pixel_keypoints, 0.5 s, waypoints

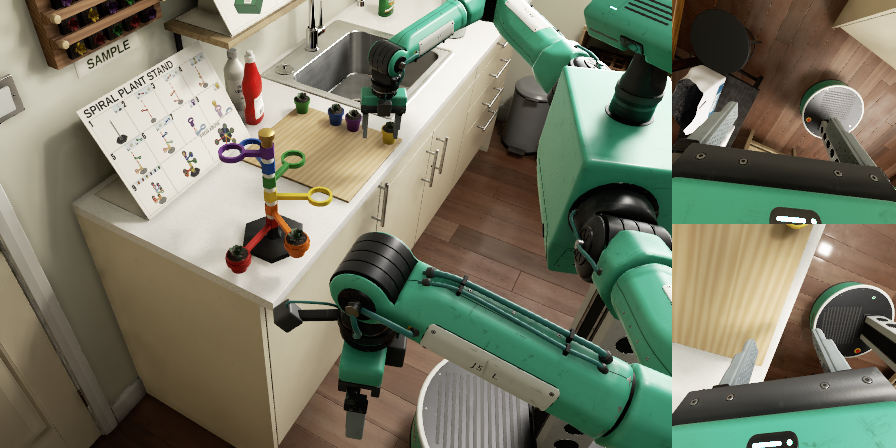R 115 -236 1482, -3 73 69, 100 2 2, 68. L 33 205 723, -2 72 69, 18 -68 72, 110. Base. Camera 979, 3 -73 -69

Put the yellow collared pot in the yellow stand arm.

R558285594538341590569343589 L531654500532675500517810500 B500500500
